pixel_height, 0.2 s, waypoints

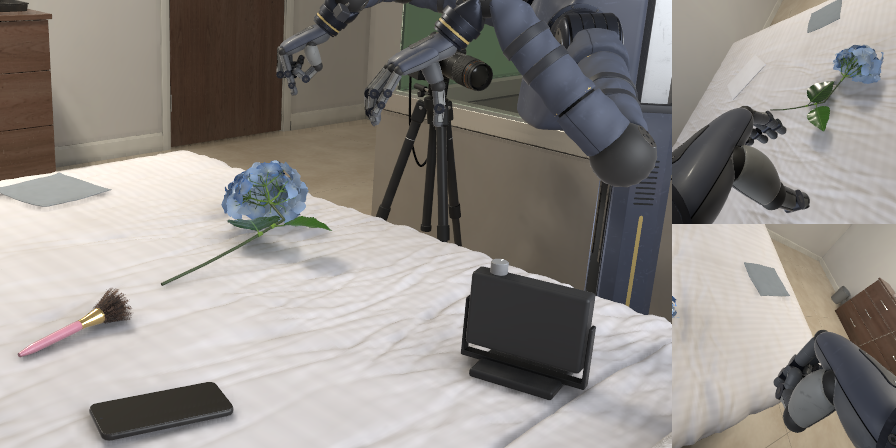R -69 342 1902, -1 100 0, -100 -1 0, 0, tips 22 45 81, 17 48 125, 6 43 74, -10 40 66, -23 39 60. L 124 292 1426, 0 100 0, 100 0 -3, 82, tips 15 2 124, 21 -94 125, 4 -96 125, -13 -96 122, -28 -97 106. Camera 547, 1 31 95, 100 -5 0

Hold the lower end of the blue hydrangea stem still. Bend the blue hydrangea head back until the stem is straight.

R293090204500491503500t500500499i500499500m500500500r500500500l500500500 L393117252500499499478t500488500i500511500m500512500r500512500l501509503
